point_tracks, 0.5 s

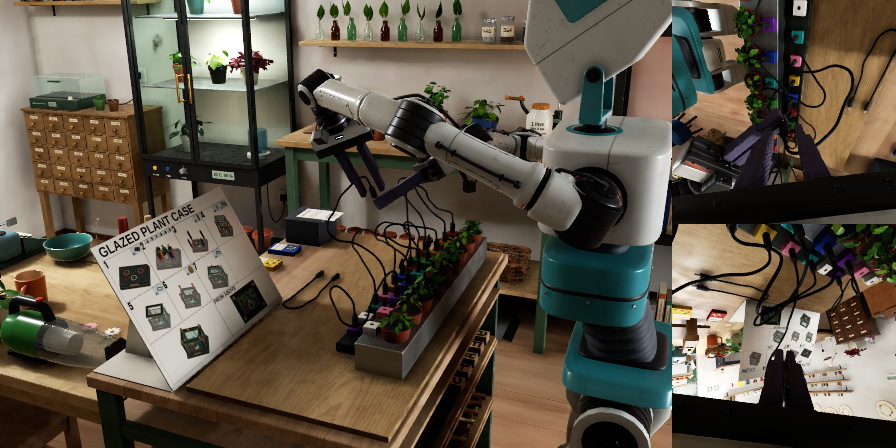R 98 -47 1553, -83 55 -13, 15 1 -99, 4. L 77 -80 1550, 45 74 50, -89 30 36, 33. Base. Camera 721, -3 -94 -33
0: (424.2, 172.1, 1.568)
1: (378.6, 201.5, 1.565)
2: (380.9, 201.3, 1.541)
10: (346.1, 142.5, 1.491)
11: (359.5, 190.1, 1.559)
12: (381.2, 182.5, 1.541)
base: (0.000, 0.000, 0.000)

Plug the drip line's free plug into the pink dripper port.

0: (424.2, 172.1, 1.568)
1: (378.8, 201.6, 1.563)
2: (380.8, 201.3, 1.543)
10: (346.2, 142.5, 1.490)
11: (366.2, 187.8, 1.554)
12: (374.4, 184.9, 1.546)
